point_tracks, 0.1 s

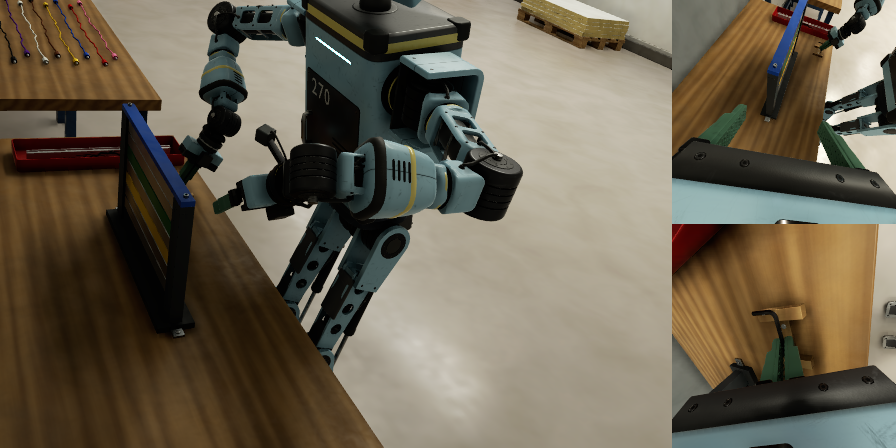R -431 -119 1898, -61 77 18, 66 36 66, 4. L -149 -36 1159, -56 18 81, 80 -14 58, 100. Base. Camera 946, 20 -85 -49
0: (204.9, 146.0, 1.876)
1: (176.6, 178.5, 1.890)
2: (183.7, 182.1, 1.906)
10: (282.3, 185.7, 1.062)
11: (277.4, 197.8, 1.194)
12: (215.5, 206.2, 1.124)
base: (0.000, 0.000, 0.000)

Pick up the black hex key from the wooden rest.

0: (200.6, 133.4, 1.864)
1: (172.9, 165.7, 1.886)
2: (178.9, 169.0, 1.897)
10: (282.5, 185.7, 1.062)
11: (277.6, 197.8, 1.194)
12: (215.8, 206.2, 1.124)
